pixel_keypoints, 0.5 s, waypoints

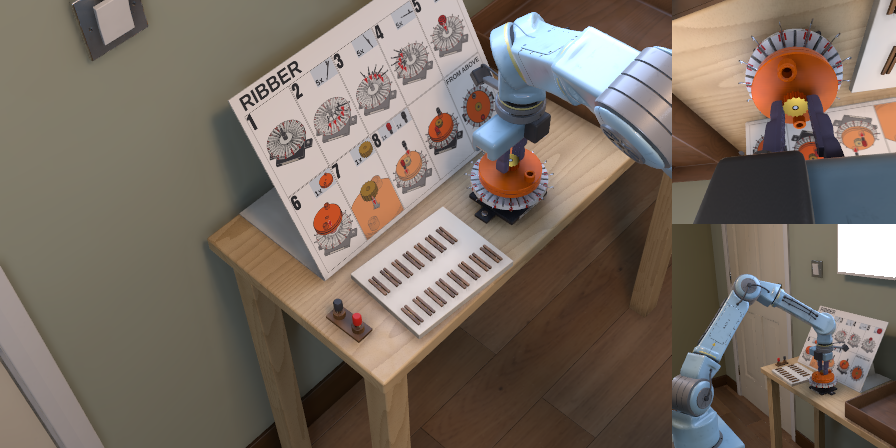R 262 -103 1420, 8 64 77, -73 56 -39, 23. Camera 1887, -8 -64 -77

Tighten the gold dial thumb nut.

R683301500690376502665407498
